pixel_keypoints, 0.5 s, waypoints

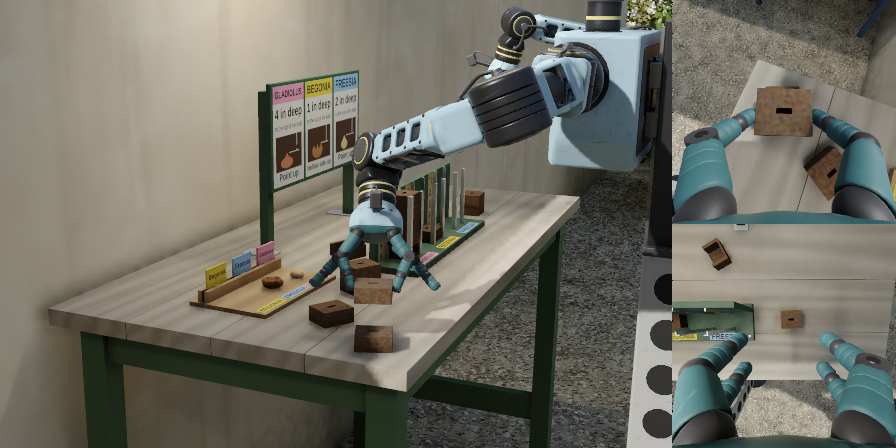R 357 -250 2132, -24 91 34, 42 -22 88, 74, tips 19 -45 131, 19 45 131, -19 45 131, -19 -45 131. L 58 96 1395, -5 93 -36, -100 -3 7, 51, tips 18 33 131, 19 -34 131, -19 -92 115, -19 92 115. Base. Camera 498, 0 -97 -24

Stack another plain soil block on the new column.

R667264500645342499657335502t500500500i500500500m500500500r500500500 L561393597525483620551490601t500492499i500513498m500501500r500499500 B500500500
